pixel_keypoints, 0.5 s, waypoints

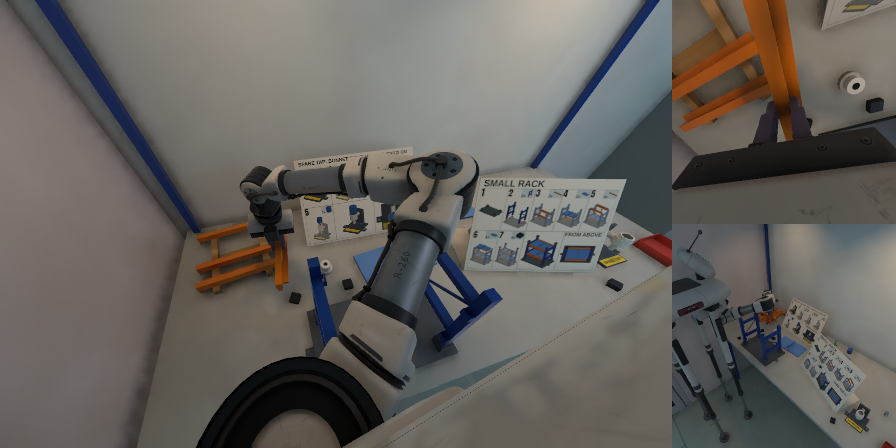R -170 63 661, -1 66 75, 98 -12 12, 17. Base. Head -23 46. Camera 642, 0 -70 -72

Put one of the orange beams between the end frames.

R465496462476532484481535463 B500500500
